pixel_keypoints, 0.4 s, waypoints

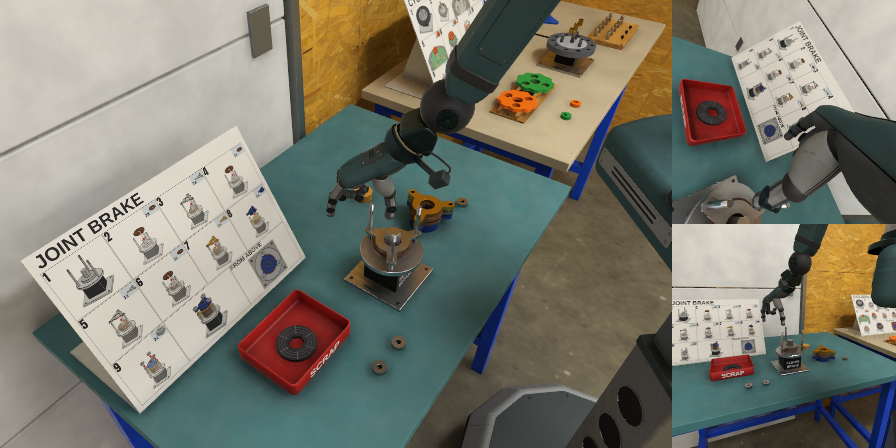R 41 -21 881, -1 67 75, -100 -4 2, 57, tips 15 -2 124, 15 96 125, 6 43 74. Base. Camera 790, 0 -73 -69

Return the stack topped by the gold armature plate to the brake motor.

R578339603591423586553412600t500501500i500500500m500500500
